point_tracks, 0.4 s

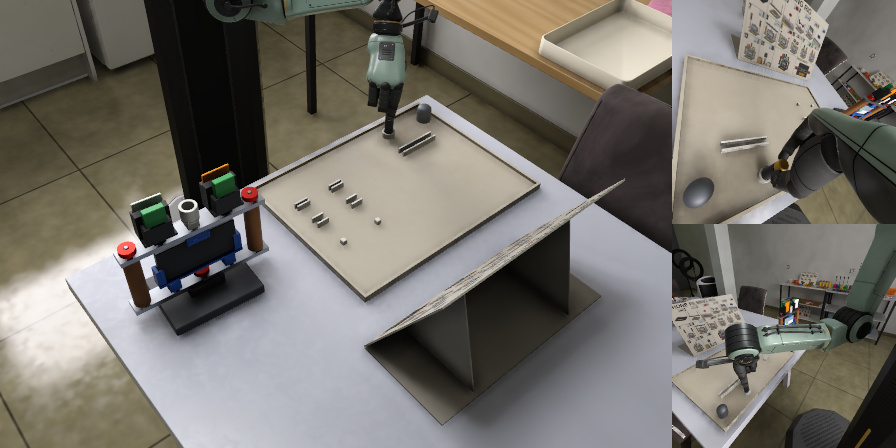R 122 -260 1564, 0 66 75, -11 74 -66, 7, tips 20 37 149, 21 74 150, 8 53 89, -13 48 79. Base. Camera 1778, 1 -70 -71
0: (392.7, 63.2, 1.475)
1: (389.6, 103.9, 1.573)
2: (389.0, 111.6, 1.555)
3: (0.020, 0.037, 0.149)
4: (0.021, 0.074, 0.150)
5: (0.008, 0.053, 0.089)
6: (-0.013, 0.048, 0.079)
base: (0.000, 0.000, 0.000)

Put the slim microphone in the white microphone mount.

0: (392.7, 63.1, 1.474)
1: (389.6, 104.8, 1.571)
2: (389.1, 110.5, 1.557)
3: (0.020, 0.043, 0.147)
4: (0.021, 0.067, 0.149)
5: (0.008, 0.052, 0.085)
6: (-0.013, 0.048, 0.075)
